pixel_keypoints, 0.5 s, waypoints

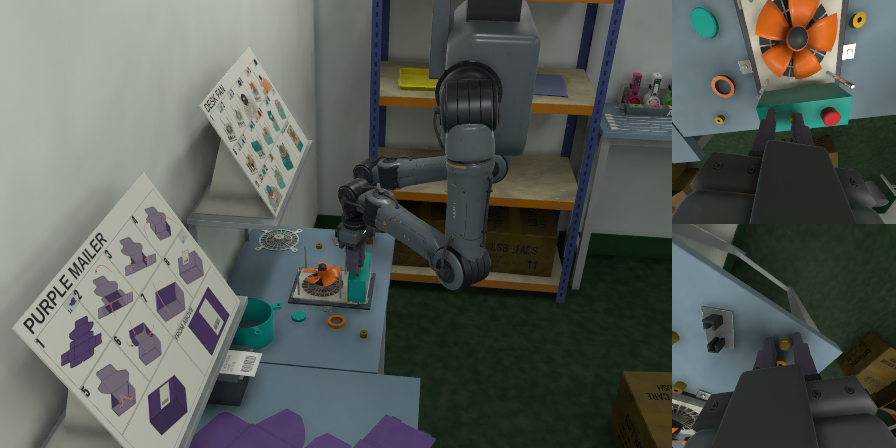R 93 28 2143, 0 86 51, 80 -30 51, 27. L 51 107 1833, 1 86 51, 44 -47 77, 25. Base. Camera 1134, 0 -86 -51

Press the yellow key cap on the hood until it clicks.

R530461500525515502533510498 L518503501523554503514569499 B500500500
